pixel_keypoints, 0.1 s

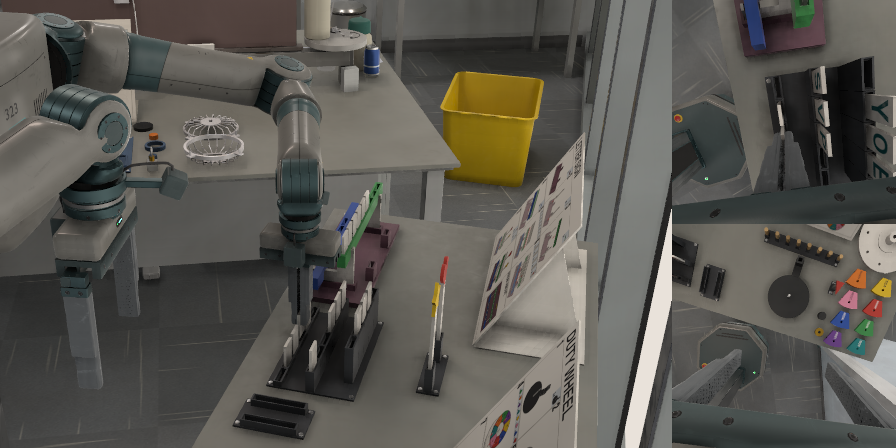R -254 130 1015, -2 89 46, -9 46 -88, 128. L -61 160 1567, -1 89 46, 97 12 -21, 4. Base. Camera 921, 2 -89 -46

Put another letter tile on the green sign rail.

R265532500 L465498484471592485460589484 B500500500
